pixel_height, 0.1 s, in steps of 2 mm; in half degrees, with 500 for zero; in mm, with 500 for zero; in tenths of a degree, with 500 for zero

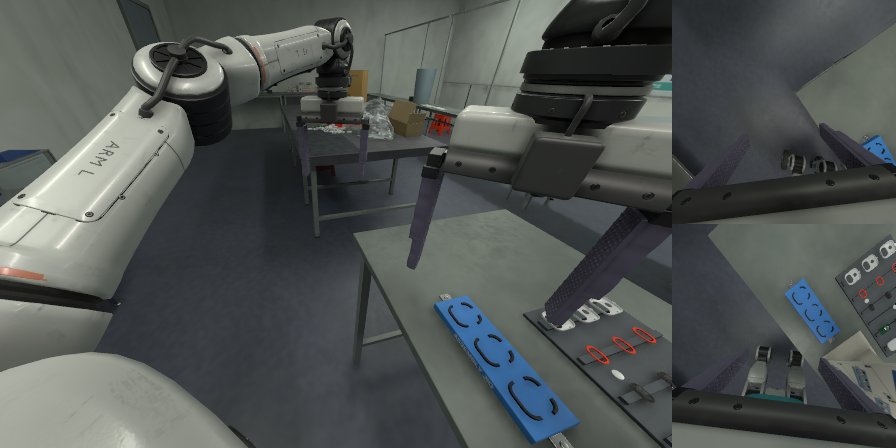R 158 191 170, 0 100 0, 85 0 -53, 128. L -7 213 539, 0 100 0, 98 0 -21, 128. Base. Camera 1263, 0 57 82, 100 0 0

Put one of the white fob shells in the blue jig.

L332171525500500500500 B499500499
